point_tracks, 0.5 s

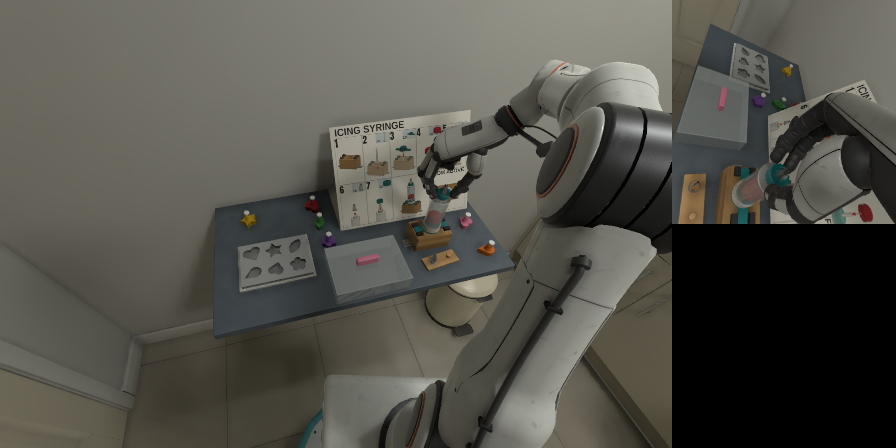R 268 -83 752, 0 65 76, -98 -16 14, 27, tips 21 41 177, 34 90 178, 9 89 178, -14 57 94, -30 55 84. Base. Head 2 50. Camera 719, 0 -65 -76
0: (457.6, 149.1, 0.661)
1: (452.7, 190.8, 0.749)
2: (433.2, 188.1, 0.756)
3: (0.021, 0.041, 0.177)
4: (0.034, 0.090, 0.178)
5: (0.009, 0.089, 0.178)
6: (-0.014, 0.057, 0.094)
7: (-0.030, 0.055, 0.084)
base: (0.000, 0.000, 0.000)
head: (0.029, 0.864)

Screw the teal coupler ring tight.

0: (457.1, 149.2, 0.662)
1: (451.6, 192.5, 0.746)
2: (434.0, 186.6, 0.760)
3: (0.021, 0.041, 0.176)
4: (0.034, 0.083, 0.178)
5: (0.009, 0.087, 0.178)
7: (-0.030, 0.056, 0.084)
